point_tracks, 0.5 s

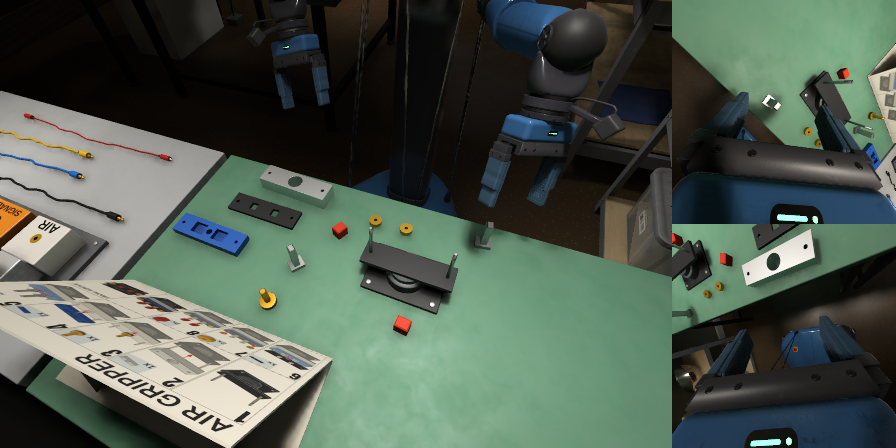R -68 -269 771, 16 90 40, -79 -13 60, 94. L 286 -44 567, -12 89 44, -94 4 -35, 94. Base. Camera 1433, -8 -60 -80
0: (292.8, 38.9, 0.723)
1: (324.1, 97.7, 0.736)
2: (285.6, 101.9, 0.805)
10: (540.9, 119.7, 0.514)
11: (484.6, 196.2, 0.548)
12: (538.7, 195.0, 0.587)
base: (0.000, 0.000, 0.000)

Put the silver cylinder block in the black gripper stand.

10: (529.0, 120.2, 0.520)
11: (482.1, 196.6, 0.553)
12: (515.2, 192.4, 0.598)
